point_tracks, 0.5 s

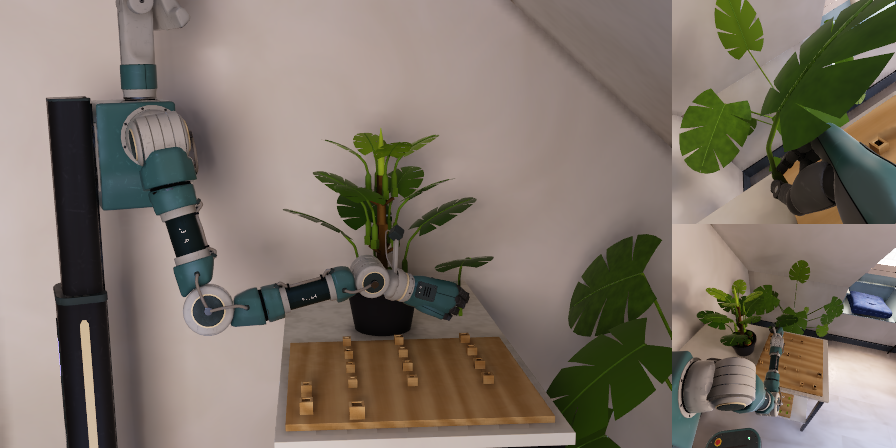R 256 159 1771, 52 29 81, 81 13 -57, 0, tips 15 37 124, 17 59 125, 6 45 63, -10 42 57, -22 41 51. Base. Camera 594, -2 -98 -19
0: (432.5, 285.4, 1.674)
1: (452.5, 297.6, 1.777)
2: (461.0, 299.3, 1.765)
3: (0.015, 0.037, 0.124)
4: (0.017, 0.059, 0.125)
5: (0.006, 0.045, 0.063)
6: (-0.010, 0.042, 0.057)
7: (-0.022, 0.041, 0.051)
base: (0.000, 0.000, 0.000)

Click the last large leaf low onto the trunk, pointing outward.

0: (391.1, 254.2, 1.702)
1: (406.8, 267.2, 1.810)
2: (415.5, 267.9, 1.801)
3: (0.017, 0.053, 0.118)
4: (0.019, 0.043, 0.119)
6: (-0.010, 0.044, 0.055)
7: (-0.021, 0.041, 0.051)
